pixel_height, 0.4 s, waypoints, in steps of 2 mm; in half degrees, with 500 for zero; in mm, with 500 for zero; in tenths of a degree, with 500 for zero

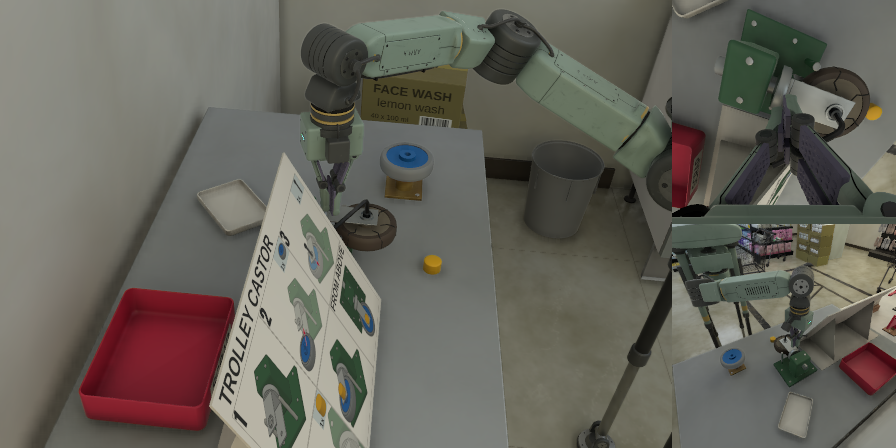R 12 697 915, 0 100 0, 97 0 24, 0. Base. Camera 1653, 2 63 78, 100 -3 0

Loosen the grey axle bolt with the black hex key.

R342181495498515499545 B500500500
